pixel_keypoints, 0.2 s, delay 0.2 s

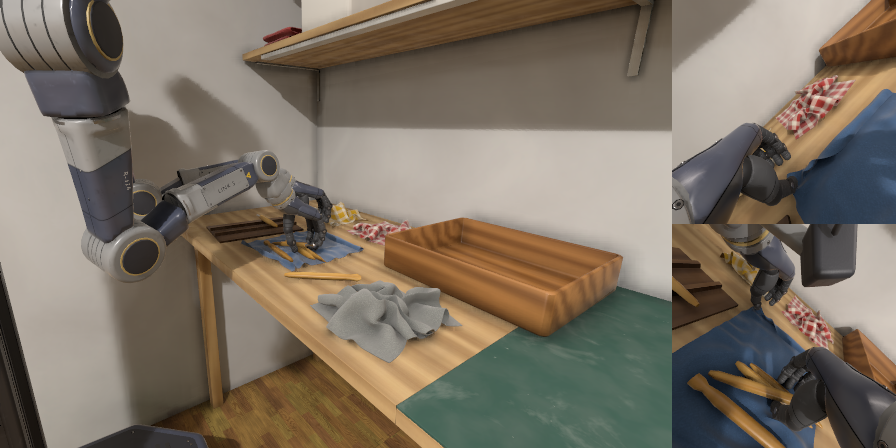R -85 53 898, 1 96 28, 76 -19 62, 26, tips 15 27 124, 21 68 125, 4 67 125, -13 68 122, -27 70 109. L -50 -10 1071, 25 90 35, -89 35 -27, 24, tips 15 -27 124, 21 -67 126, 4 -66 125, -13 -67 122, -28 -69 109. Base. Camera 1070, 1 -96 -27

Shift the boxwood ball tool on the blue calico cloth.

R463459501457533498473526503t500500500i500500501m500500500r500499500l500500500 L468421494473482494487475495t500500500i500500500m500500500r500500500l500500500 B500500500
